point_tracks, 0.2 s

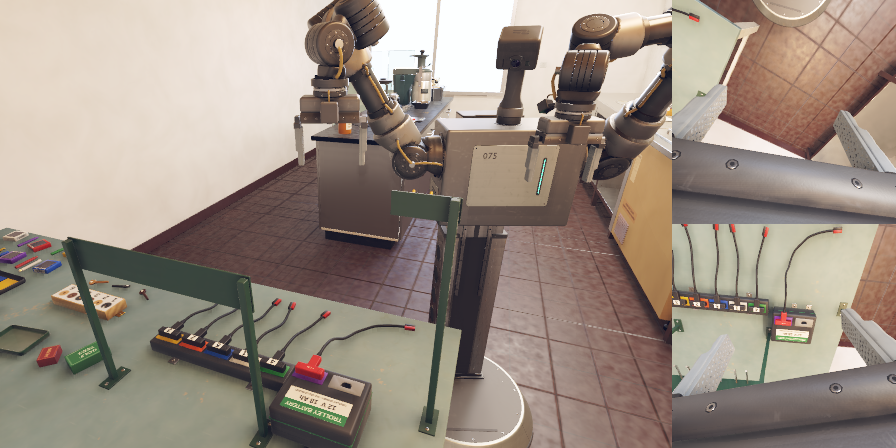R -9 -132 775, 2 91 42, 100 1 -5, 110. L 474 -103 822, 2 91 42, 100 1 -5, 110. Base. Camera 691, -2 -91 -42
0: (329.1, 95.0, 0.724)
1: (298.4, 157.6, 0.778)
2: (363.0, 157.4, 0.772)
10: (570.9, 117.2, 0.772)
11: (588.8, 174.7, 0.819)
12: (526.1, 174.8, 0.826)
base: (0.000, 0.000, 0.000)

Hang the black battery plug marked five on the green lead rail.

0: (328.6, 94.2, 0.728)
1: (298.1, 156.7, 0.782)
2: (362.4, 156.4, 0.775)
10: (569.5, 116.3, 0.775)
11: (587.5, 173.7, 0.822)
12: (525.0, 173.8, 0.828)
base: (0.010, 0.000, 0.038)
